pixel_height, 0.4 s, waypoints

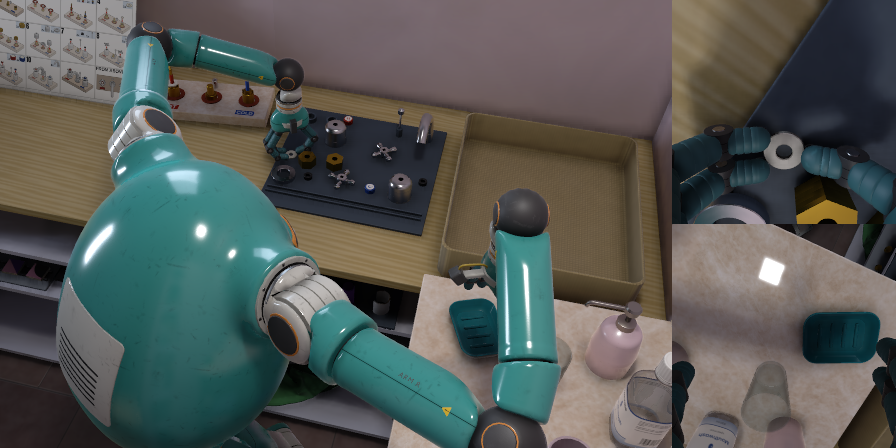R 255 933 677, -1 100 0, -19 0 98, 126, tips 0 -75 146, 12 74 147, -12 74 147. L -95 1180 1337, 0 100 -1, 96 0 29, 19, tips 0 20 129, 12 -17 131, -12 -17 131. Base. Camera 1187, 1 73 68, 100 -1 0

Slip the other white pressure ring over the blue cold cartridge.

R490316255t500500500i500500500m500500500 L290150022500499499485t500495498i500504499m500504498 B500500500
